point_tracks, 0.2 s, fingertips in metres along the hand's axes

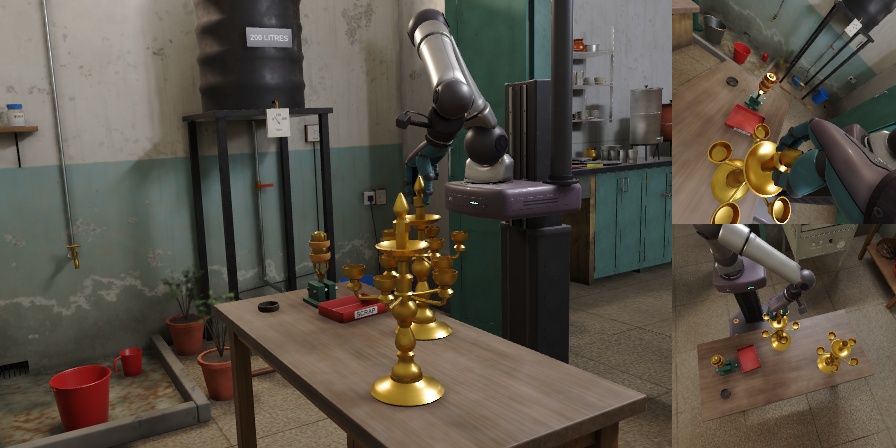R 188 -57 1327, 5 99 14, -39 -11 92, 23, tips 13 28 124, 24 66 125, 6 65 124, -10 42 57, -22 41 51. Base. Camera 462, -5 -99 -15
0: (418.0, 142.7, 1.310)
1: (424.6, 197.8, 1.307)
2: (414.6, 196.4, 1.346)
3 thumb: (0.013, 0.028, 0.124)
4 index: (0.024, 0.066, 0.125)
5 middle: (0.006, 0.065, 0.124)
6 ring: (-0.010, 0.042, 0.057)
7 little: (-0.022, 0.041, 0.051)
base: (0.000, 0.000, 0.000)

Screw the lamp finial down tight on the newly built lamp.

0: (417.6, 142.6, 1.309)
1: (420.2, 197.7, 1.313)
2: (418.0, 196.4, 1.341)
3 thumb: (0.018, 0.040, 0.121)
4 index: (0.023, 0.061, 0.124)
5 middle: (0.006, 0.060, 0.123)
6 ring: (-0.010, 0.042, 0.056)
7 little: (-0.021, 0.041, 0.052)
